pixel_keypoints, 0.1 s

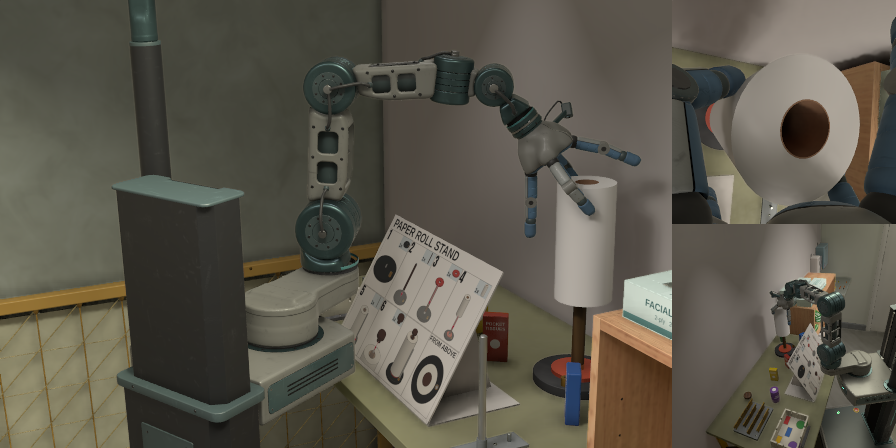R 446 -47 1718, 64 76 12, -17 29 -94, 92, tips 0 -55 157, 108 0 150, 0 57 158, -114 0 147. Base. Camera 808, -3 -96 -28

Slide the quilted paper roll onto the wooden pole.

R703415507742479503745502511t500504500i500500500m500494500r500500499 B500500500
